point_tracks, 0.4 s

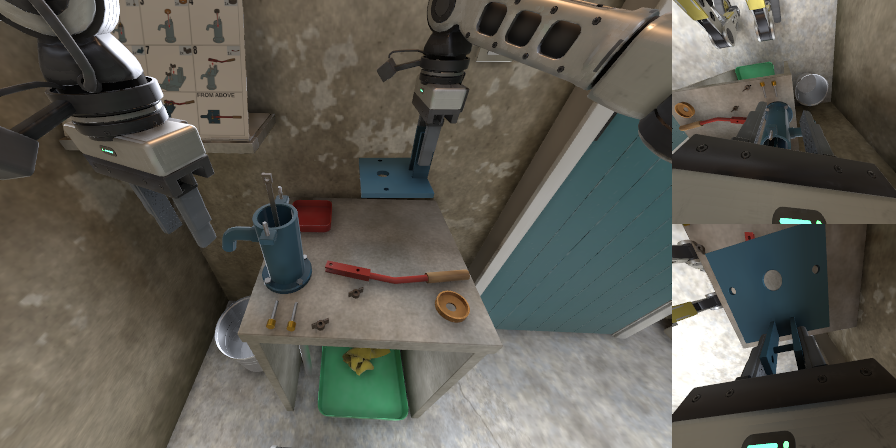R 164 -136 454, 1 75 66, 4 -66 75, 38. L -179 5 284, 0 75 66, -91 -27 31, 48. Base. Head 3 41. Camera 494, 0 -75 -66
0: (438.5, 80.1, 0.375)
1: (424.6, 159.0, 0.433)
2: (417.5, 145.7, 0.476)
10: (127.0, 123.8, 0.205)
11: (165.4, 219.5, 0.294)
12: (206.4, 234.8, 0.274)
base: (0.000, 0.000, 0.000)
head: (0.049, 0.720)

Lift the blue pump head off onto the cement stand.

0: (453.9, 128.2, 0.439)
1: (438.8, 190.0, 0.501)
2: (432.7, 178.3, 0.536)
10: (126.5, 125.1, 0.205)
11: (152.1, 236.5, 0.273)
12: (214.9, 219.6, 0.295)
head: (0.049, 0.718)
